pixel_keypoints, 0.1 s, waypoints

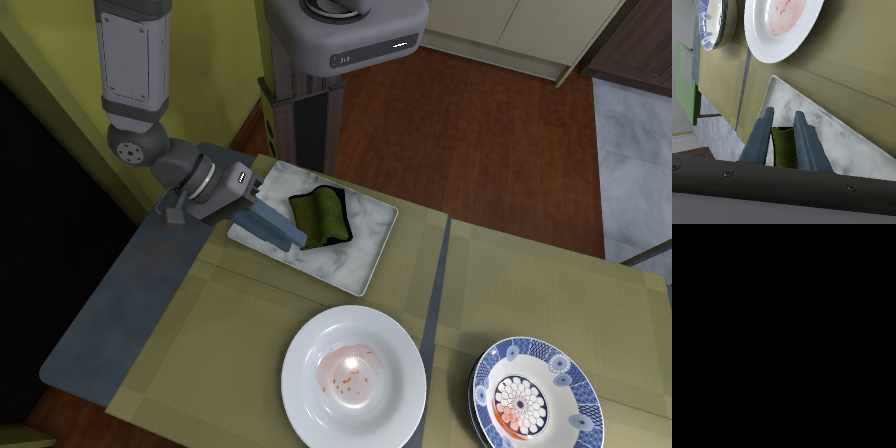R -77 30 598, 66 51 55, -72 26 64, 29. Camera 1395, 7 -48 -88

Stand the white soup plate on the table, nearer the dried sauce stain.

R389485497456538478441546484
